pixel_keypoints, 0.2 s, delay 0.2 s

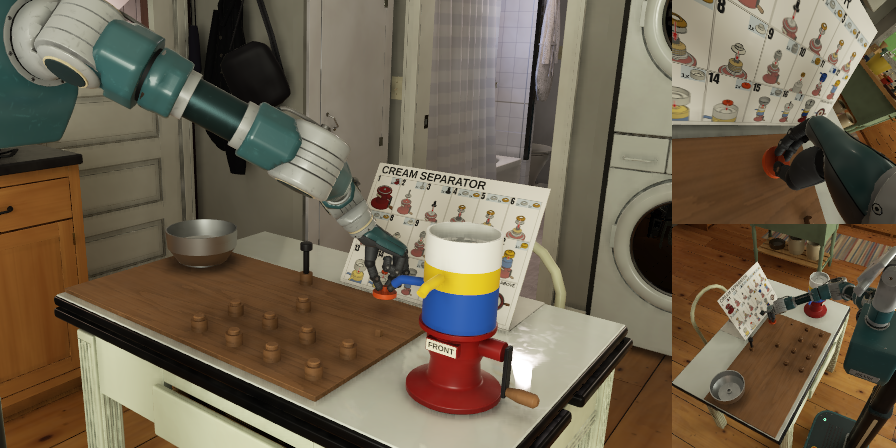R 100 124 1378, -2 96 27, 97 -5 24, 6, tips 15 36 123, 23 57 125, 6 57 124, -10 41 57, -22 41 51. Camera 1329, 2 -96 -27

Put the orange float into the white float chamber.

R559443453551532455561531453t500509498i500495499m500496498r499501499l500500500
